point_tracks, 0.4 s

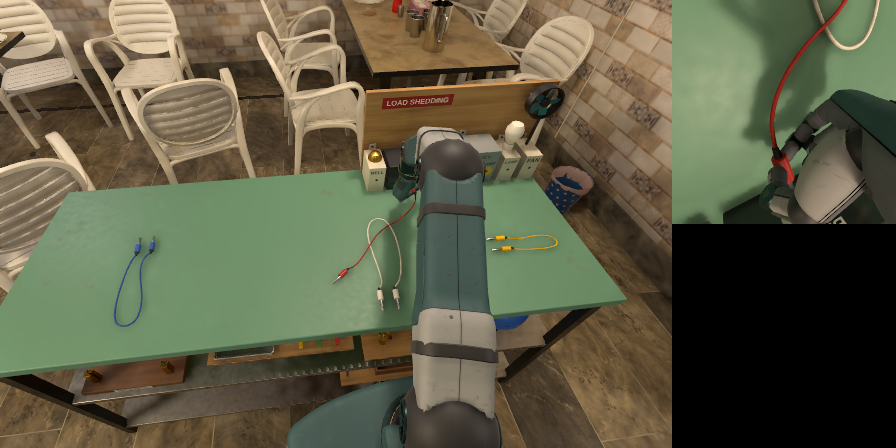R 249 -106 1059, 54 -2 84, -65 61 44, 3, tips 19 33 107, 18 57 108, 7 45 62. Base. Head -15 49. Camera 769, 0 -66 -75
0: (398.7, 187.2, 0.959)
1: (415.7, 187.3, 1.054)
2: (410.3, 192.0, 1.065)
3: (0.019, 0.033, 0.107)
4: (0.018, 0.057, 0.108)
5: (0.007, 0.045, 0.062)
base: (0.000, 0.000, 0.000)
head: (-0.263, 0.848)

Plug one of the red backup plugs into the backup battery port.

0: (399.4, 182.9, 0.969)
1: (415.9, 184.2, 1.066)
2: (411.2, 188.4, 1.074)
3: (0.019, 0.039, 0.105)
4: (0.019, 0.051, 0.104)
5: (0.007, 0.045, 0.063)
